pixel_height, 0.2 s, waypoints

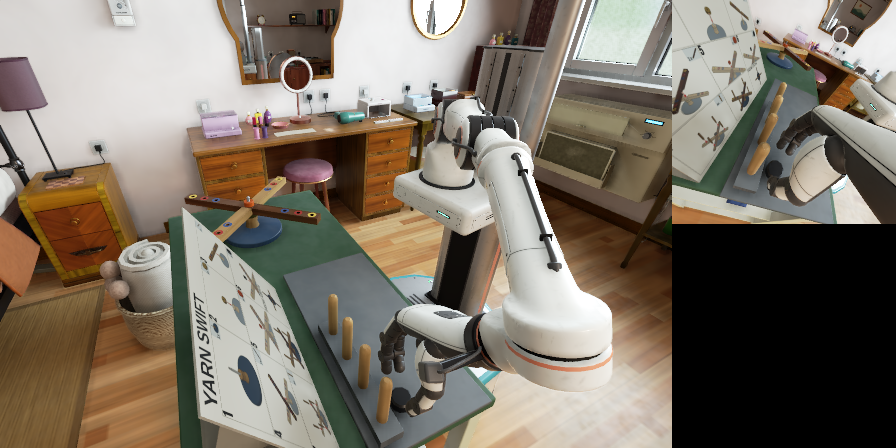R 109 510 326, -18 98 -5, -27 1 96, 53, tips 22 29 177, 34 103 178, 9 103 178, -14 57 94, -30 55 85. Base. Camera 577, 0 53 85, 100 0 0

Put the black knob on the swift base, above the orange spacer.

R402381067500500500501t500499499i500500500m500500500r500499500l501500500 B500500500
